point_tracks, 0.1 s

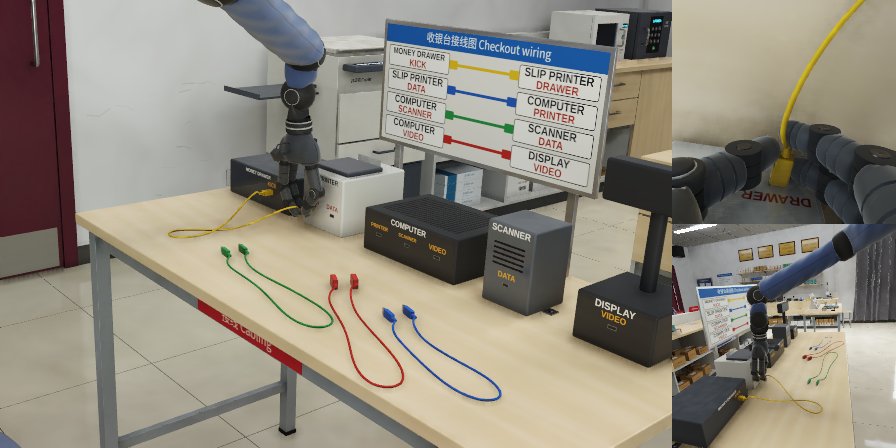R -80 -40 1974, 1 93 36, -72 -24 65, 2, tips 0 -14 176, 15 5 177, -15 15 177. Base. Camera 1426, 4 -95 -31
0: (298.9, 155.5, 1.931)
1: (303.7, 206.7, 1.967)
2: (297.1, 204.4, 1.982)
3: (0.000, -0.014, 0.176)
4: (0.015, 0.005, 0.177)
5: (-0.015, 0.015, 0.177)
base: (0.000, 0.000, 0.000)

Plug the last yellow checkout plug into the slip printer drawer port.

0: (299.1, 155.2, 1.933)
1: (303.5, 206.2, 1.970)
2: (297.5, 204.2, 1.983)
3: (0.000, -0.002, 0.170)
4: (0.015, -0.002, 0.173)
5: (-0.015, 0.006, 0.174)
base: (0.000, 0.000, -0.001)
